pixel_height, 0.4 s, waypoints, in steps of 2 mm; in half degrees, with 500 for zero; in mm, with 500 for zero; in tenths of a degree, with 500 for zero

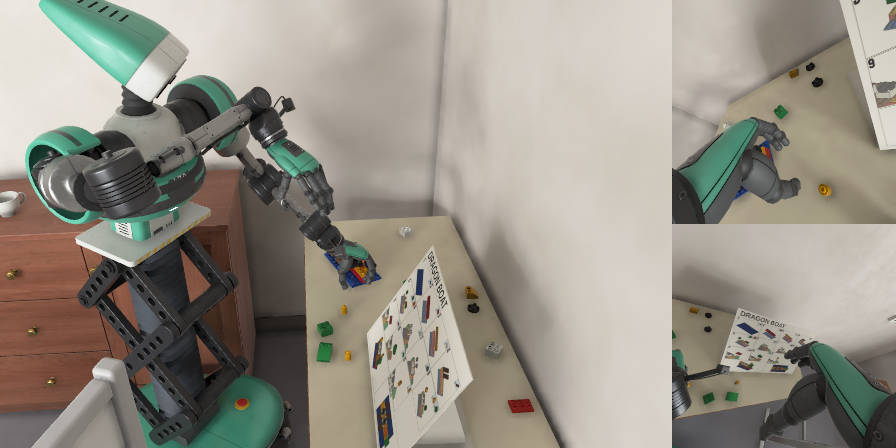R -77 564 1076, -1 100 -1, 87 0 -48, 96, tips 15 -12 123, 21 106 124, 4 106 125, -13 107 122, -28 104 102. L 35 906 1254, 0 100 0, -90 0 -43, 51, tips 15 -14 124, 24 -79 125, 7 -80 125, -10 -40 66, -22 -39 60. Base. Camera 1700, -1 50 87, 100 2 0

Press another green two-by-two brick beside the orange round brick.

R304199568 L325315387500501500501t500500500i500500500m500500500r500500500l500500500 B500500500
